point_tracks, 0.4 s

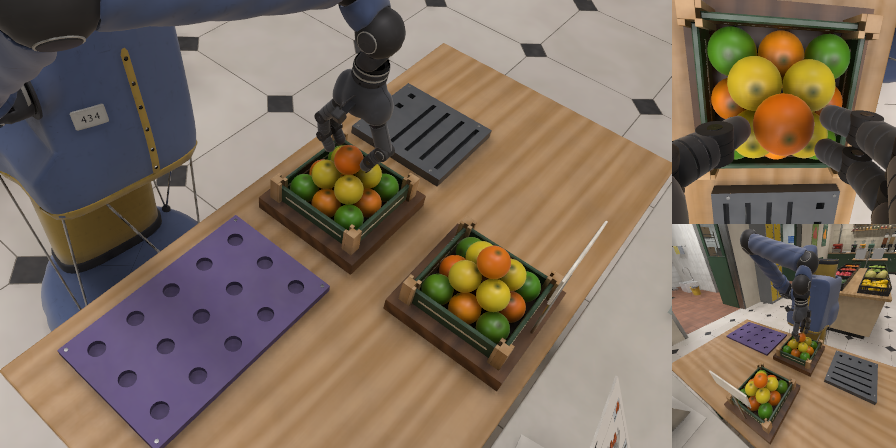R 28 -136 1146, -15 58 80, -75 -59 29, 54, tips 0 -39 177, 15 38 178, -15 38 178. Base. Camera 945, 8 -63 -77
0: (361.7, 101.7, 1.050)
1: (365.3, 160.8, 1.136)
2: (334.9, 138.3, 1.157)
3: (0.000, -0.039, 0.177)
4: (0.015, 0.038, 0.178)
5: (-0.015, 0.038, 0.178)
base: (0.000, 0.000, 0.000)

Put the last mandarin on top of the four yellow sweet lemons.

0: (338.3, 69.6, 1.004)
1: (346.5, 134.7, 1.087)
2: (313.8, 112.2, 1.112)
3: (0.000, -0.041, 0.177)
4: (0.015, 0.039, 0.178)
5: (-0.015, 0.039, 0.178)
